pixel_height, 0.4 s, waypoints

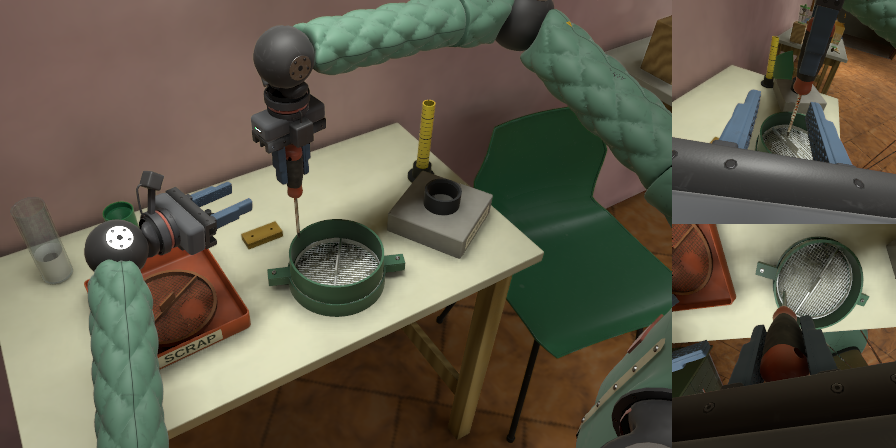R -77 657 831, 1 100 -1, 79 0 61, 33. L -171 675 784, 73 11 68, 68 2 -73, 46. Camera 940, 0 68 73, 100 1 0

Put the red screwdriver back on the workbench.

R262173282501487501467 L233192278503497494500
